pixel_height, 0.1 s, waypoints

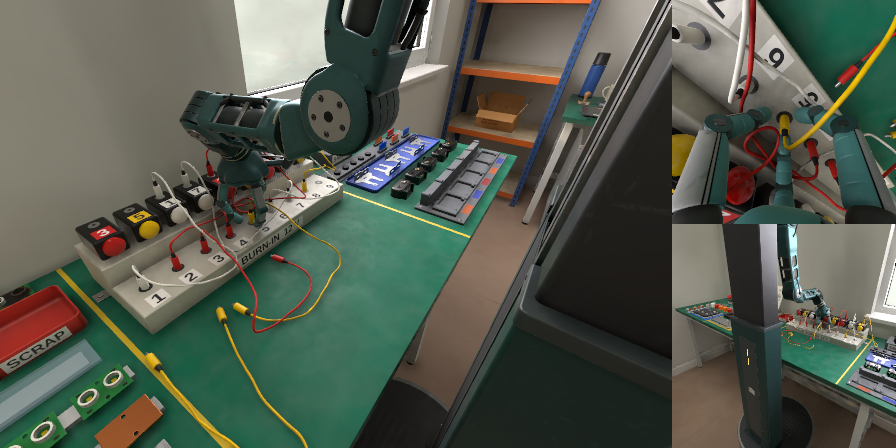R -181 379 562, 0 100 0, -29 0 -96, 33, tips 0 -25 153, 20 12 153, -22 13 153. Base. Camera 442, 1 58 82, 100 -2 0

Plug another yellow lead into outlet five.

R247195115500500500492t500505500i495497500m503499500 B499500500
